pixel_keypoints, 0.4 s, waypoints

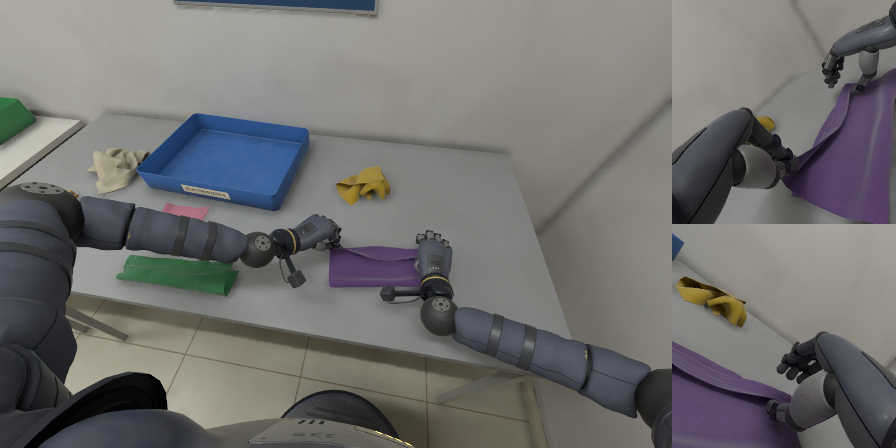R 221 72 717, 11 0 99, 14 -99 -1, 34, tips 15 22 124, 21 72 125, 4 72 125, -12 72 122, -28 74 109. L 1 53 701, 41 36 84, -68 74 2, 0, tips 13 -43 124, 22 -46 124, 4 -49 126, -13 -47 121, -28 -49 109. Base. Head 10 52. Camera 642, 0 -61 -79

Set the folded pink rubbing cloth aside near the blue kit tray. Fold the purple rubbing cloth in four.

R596535511581549505582525512t501510498i500495499m500497499r500492500l500492500 L477505501t504482493i498507497m501506497r500500500l500500500 B500500500 E500500
